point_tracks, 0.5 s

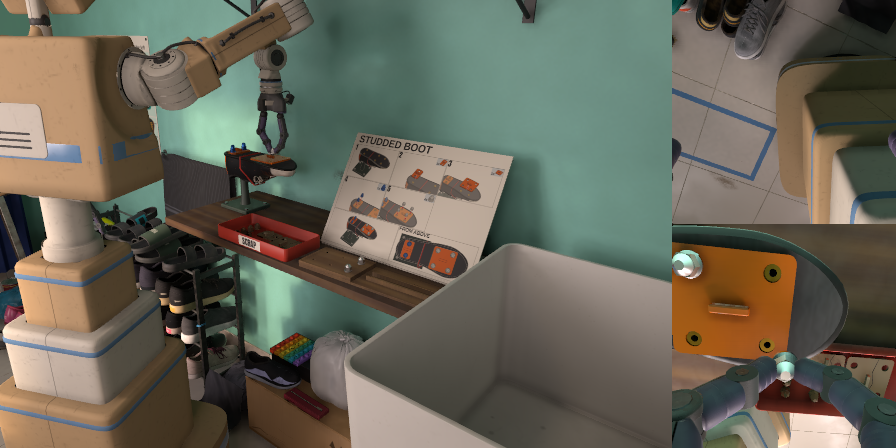R -171 -207 1424, -1 94 34, 80 21 -56, 7, tips 0 -12 145, 0 12 146. L -742 9 1519, 0 94 35, 97 9 -24, 126, tips 0 75 146, 0 -74 147. Base. Camera 1269, 0 -94 -35
0: (270.6, 101.9, 1.383)
1: (268.4, 146.2, 1.432)
2: (275.7, 147.5, 1.417)
3: (0.000, -0.012, 0.145)
4: (0.000, 0.012, 0.146)
10: (72.2, 186.5, 1.477)
11: (100.9, 228.6, 1.501)
12: (58.1, 223.9, 1.536)
13: (0.000, 0.075, 0.146)
14: (0.000, -0.074, 0.147)
base: (0.000, 0.000, 0.000)

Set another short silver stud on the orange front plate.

0: (282.1, 104.2, 1.435)
1: (280.0, 147.2, 1.479)
2: (286.7, 147.6, 1.474)
3: (0.000, 0.008, 0.135)
4: (0.000, -0.017, 0.129)
10: (72.0, 186.4, 1.477)
11: (100.8, 228.6, 1.501)
12: (57.9, 223.9, 1.536)
